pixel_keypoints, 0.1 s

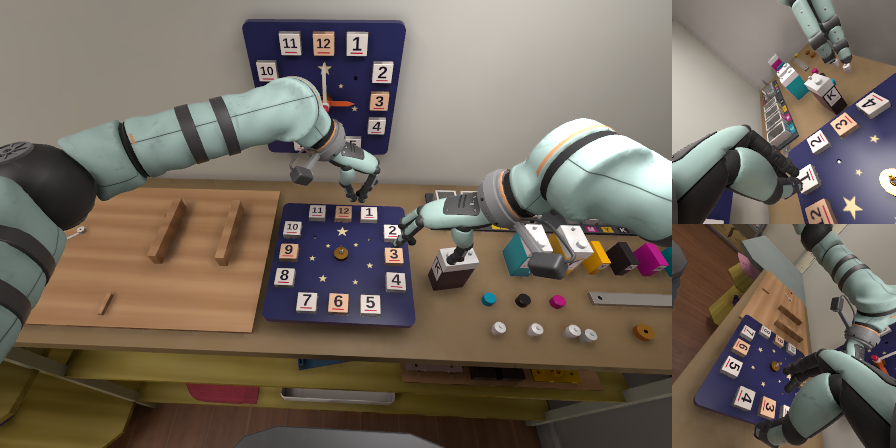R 133 38 446, 2 61 79, -91 -32 26, 55, tips 13 10 104, 18 87 105, 4 68 105. L 40 -50 564, 2 61 79, -98 15 -9, 0, tips 13 -30 105, 18 -44 106, 3 -43 106. Base. Head 3 44. Camera 541, -1 -61 -79

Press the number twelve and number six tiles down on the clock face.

R572466487582565492533539488t500504500i500500500m500495500 L515375525507456521518453522t499495500i500501500m500500500 B500500500 E500500
